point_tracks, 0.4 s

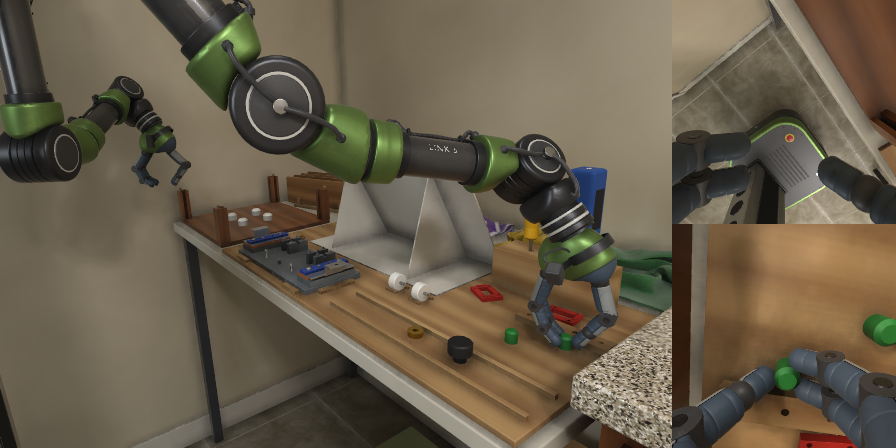R 320 152 625, 5 96 27, -77 -14 63, 10, tips 0 -14 146, 12 12 147, -12 14 147. L -440 -98 1163, 4 96 27, 99 -1 -12, 40, tips 0 29 129, 12 -28 131, -12 -28 131. Base. Camera 366, -5 -96 -28
0: (575.4, 251.3, 0.593)
1: (578.9, 336.7, 0.616)
2: (555.1, 330.3, 0.635)
3: (0.000, -0.014, 0.146)
4: (0.012, 0.012, 0.147)
5: (-0.012, 0.014, 0.147)
10: (156.2, 137.5, 1.130)
11: (174.4, 184.6, 1.159)
12: (152.3, 185.1, 1.167)
13: (0.000, 0.029, 0.129)
14: (0.012, -0.028, 0.131)
15: (-0.012, -0.028, 0.131)
base: (0.000, 0.000, 0.000)

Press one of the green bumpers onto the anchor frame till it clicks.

0: (575.5, 251.4, 0.593)
1: (574.9, 335.7, 0.619)
2: (559.1, 331.4, 0.632)
3: (0.000, -0.007, 0.144)
4: (0.012, 0.009, 0.145)
5: (-0.012, 0.009, 0.145)
10: (156.1, 137.5, 1.130)
11: (174.3, 184.6, 1.159)
12: (152.3, 185.1, 1.167)
15: (-0.012, -0.027, 0.131)
